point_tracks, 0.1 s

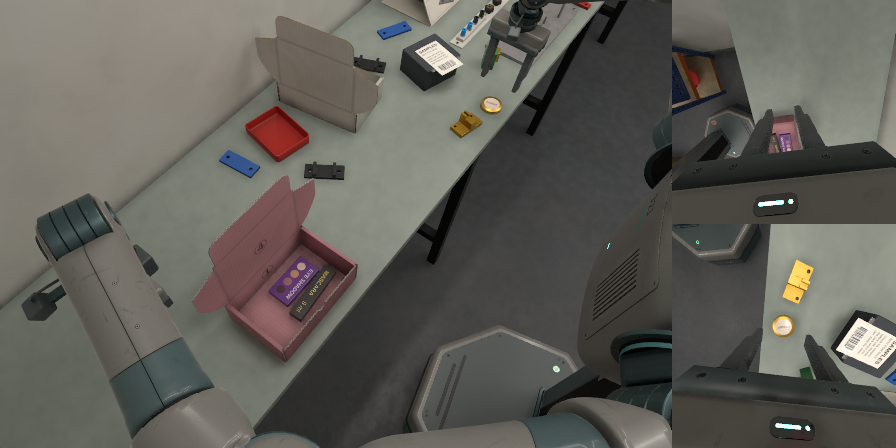R 423 -373 1296, -1 51 86, -78 -54 31, 78. L -275 144 763, -1 52 86, -79 -53 31, 40. Base. Camera 1825, 1 -51 -86
0: (514.7, 39.0, 1.193)
1: (516.9, 86.3, 1.280)
2: (483.1, 69.1, 1.311)
10: (125.5, 285.9, 0.660)
11: (139.7, 306.8, 0.772)
12: (166.5, 330.1, 0.754)
base: (0.000, 0.000, 0.000)

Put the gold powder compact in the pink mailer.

0: (511.9, 45.9, 1.210)
1: (514.3, 92.1, 1.298)
2: (480.9, 75.0, 1.328)
10: (125.4, 286.0, 0.660)
11: (139.7, 306.8, 0.772)
12: (166.5, 330.2, 0.754)
